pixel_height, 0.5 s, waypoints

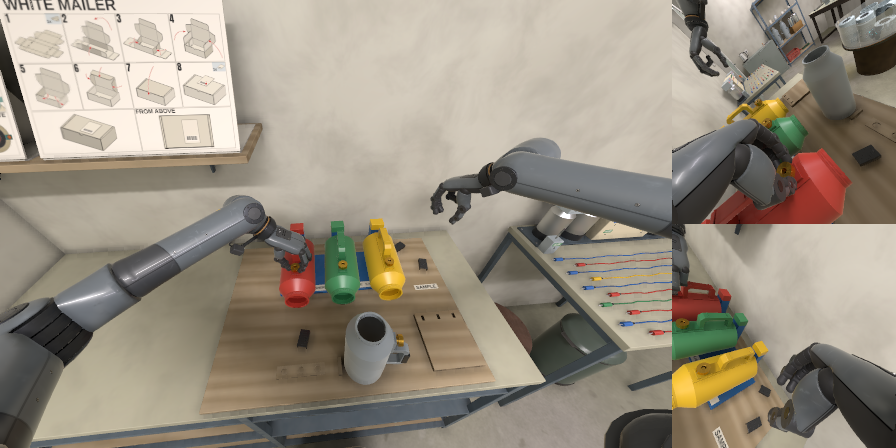R 297 388 484, 0 100 0, -50 0 87, 32, tips 17 23 124, 26 71 124, 6 71 125, -13 40 67. L -120 527 414, 0 100 0, -100 0 -3, 15, tips 17 -32 123, 25 -64 124, 6 -63 124, -13 -40 63. Base. Head -5 41. Camera 723, 0 66 75, 100 0 0

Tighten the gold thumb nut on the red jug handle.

R445213335500500500499t501500500i500500500m500500500r500500500 L294265197499603500488t500501500i500499500m500500501r500500499 B500500500 E500500
